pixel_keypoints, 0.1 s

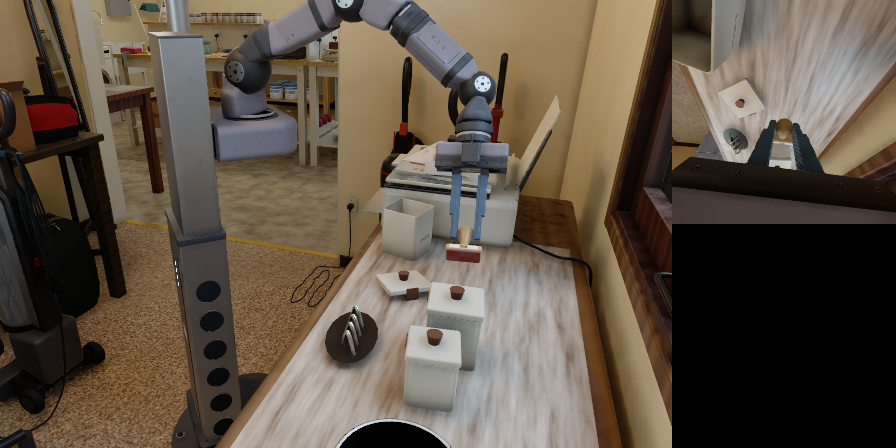R 240 16 916, -11 99 -10, 95 7 -31, 30. Camera 1232, 0 -92 -40

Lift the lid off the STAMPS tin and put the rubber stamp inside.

R626396493609490513632493514
